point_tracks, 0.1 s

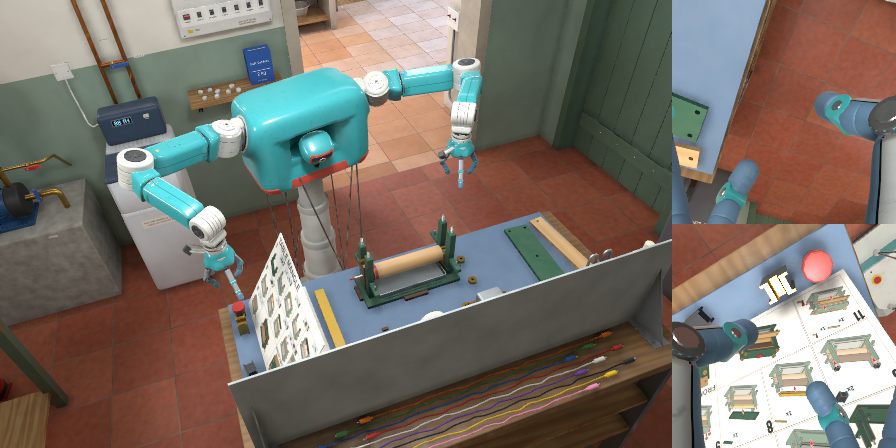R -307 154 1424, 8 73 68, 82 -43 37, 46, tips 0 -29 123, 96 0 109, 0 30 123, -96 0 109. L 402 -175 1671, 9 74 67, -99 0 13, 52, tips 0 33 123, 92 0 112, 0 -33 123, -95 0 110. Base. Camera 1292, -8 -73 -67
0: (215.5, 248.2, 1.342)
1: (215.0, 283.4, 1.412)
2: (236.1, 272.3, 1.436)
3: (0.000, -0.029, 0.123)
4: (0.096, 0.000, 0.109)
5: (0.000, 0.030, 0.123)
6: (-0.096, 0.000, 0.109)
10: (460.1, 139.0, 1.590)
11: (446.1, 170.0, 1.675)
12: (468.5, 169.8, 1.666)
13: (0.000, 0.033, 0.123)
14: (0.092, 0.000, 0.112)
15: (0.000, -0.033, 0.123)
16: (-0.095, 0.000, 0.110)
base: (0.000, 0.000, 0.000)

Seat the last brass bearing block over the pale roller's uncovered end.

0: (217.6, 253.3, 1.353)
1: (216.9, 288.0, 1.422)
2: (238.1, 276.8, 1.447)
4: (0.097, 0.000, 0.109)
6: (-0.097, 0.000, 0.109)
10: (460.3, 139.2, 1.590)
11: (446.2, 170.2, 1.675)
12: (468.6, 170.0, 1.666)
14: (0.096, 0.000, 0.108)
16: (-0.097, 0.000, 0.108)
base: (-0.003, 0.000, 0.006)
